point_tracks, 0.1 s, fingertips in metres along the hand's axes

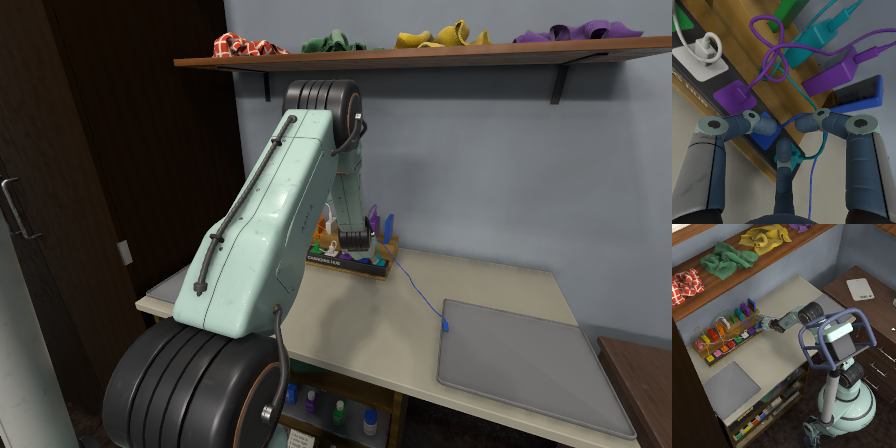R 91 81 985, 17 22 96, 97 -22 -13, 22, tips 0 -17 133, 20 11 133, -15 9 133. Base. Camera 551, 0 -92 -40
0: (359.3, 242.0, 0.870)
1: (356.6, 249.2, 0.988)
2: (369.3, 246.5, 0.982)
3 thumb: (0.000, -0.017, 0.133)
4 index: (0.020, 0.011, 0.133)
5 middle: (-0.015, 0.009, 0.133)
base: (0.000, 0.000, 0.000)

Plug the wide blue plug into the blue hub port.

0: (358.9, 240.4, 0.855)
1: (356.4, 247.8, 0.973)
2: (368.9, 245.2, 0.967)
3 thumb: (0.000, -0.018, 0.133)
4 index: (0.018, 0.010, 0.134)
